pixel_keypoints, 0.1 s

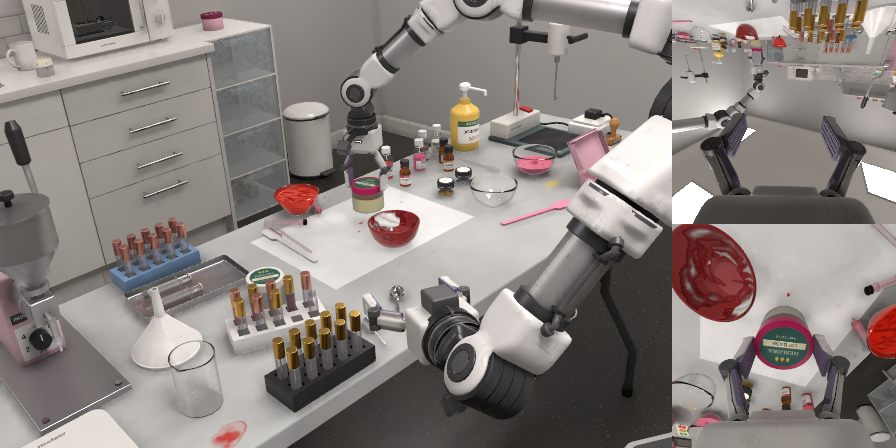R 69 -90 1550, 9 89 44, -90 -11 42, 71. L 89 89 879, -28 -28 92, -95 19 -23, 91. Camera 717, -8 -89 -45

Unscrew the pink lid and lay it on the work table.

R527383509546461511514455507 L608662500528617500608589500
